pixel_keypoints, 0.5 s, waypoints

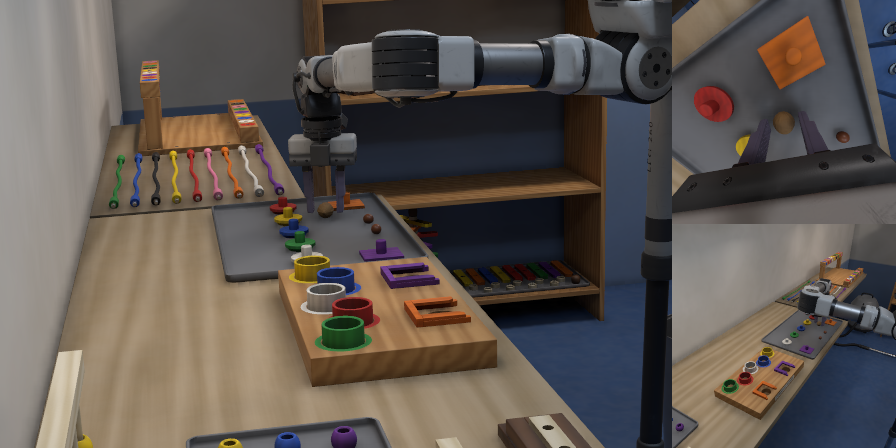R -18 -33 1931, 4 97 25, 99 -1 -13, 40. Base. Camera 481, -5 -97 -25

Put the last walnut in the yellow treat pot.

R485368500477471499500470501 B500500500
